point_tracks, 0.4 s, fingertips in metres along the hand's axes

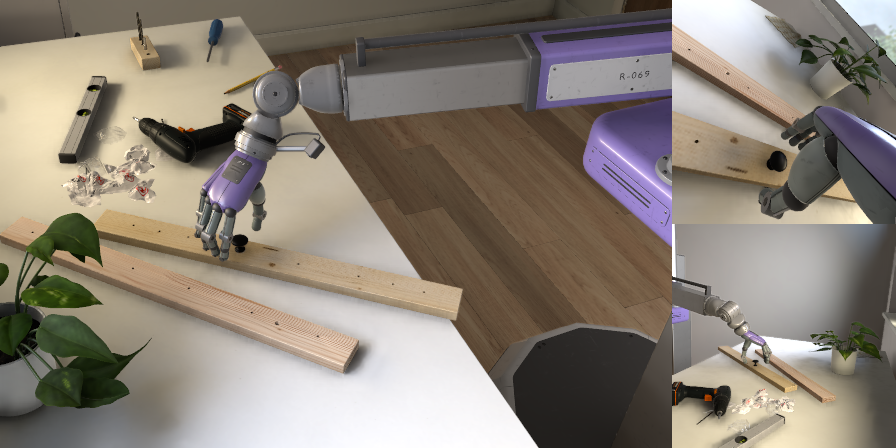R -152 21 1223, -5 77 64, -57 50 -65, 70, tips 15 5 122, 21 90 122, 4 90 122, -12 91 119, -28 91 104. Camera 842, 5 -77 -63
0: (235.9, 174.7, 1.147)
1: (256.3, 222.1, 1.253)
2: (218.6, 251.8, 1.194)
3 thumb: (0.015, 0.005, 0.122)
4 index: (0.021, 0.090, 0.122)
5 middle: (0.004, 0.090, 0.122)
6 ring: (-0.012, 0.091, 0.119)
7 little: (-0.028, 0.091, 0.104)

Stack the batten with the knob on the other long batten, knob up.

0: (258.6, 181.3, 1.141)
1: (264.4, 224.4, 1.253)
2: (235.5, 257.4, 1.188)
4 index: (0.021, 0.091, 0.122)
6 ring: (-0.012, 0.090, 0.119)
